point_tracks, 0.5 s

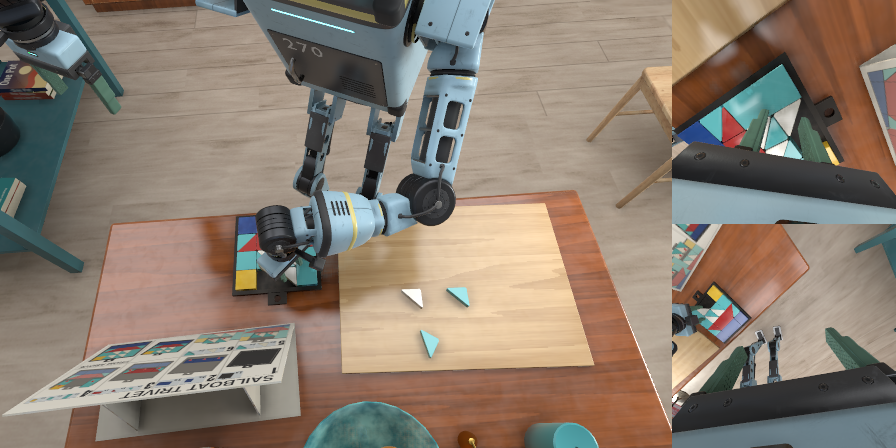R -438 -224 698, 3 45 89, -91 -35 21, 110. L -107 105 934, 3 45 89, -66 68 -33, 42. Camera 918, -2 -45 -89
0: (36.9, 34.6, 0.592)
1: (114.1, 105.4, 0.685)
2: (55.7, 84.1, 0.712)
10: (281.7, 247.3, 0.827)
11: (279.9, 277.5, 0.924)
12: (298.4, 258.4, 0.944)

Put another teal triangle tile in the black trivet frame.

0: (36.9, 34.4, 0.591)
1: (114.0, 105.3, 0.685)
2: (55.7, 83.9, 0.712)
10: (313.3, 255.4, 0.775)
11: (306.9, 286.0, 0.872)
12: (327.7, 267.2, 0.891)
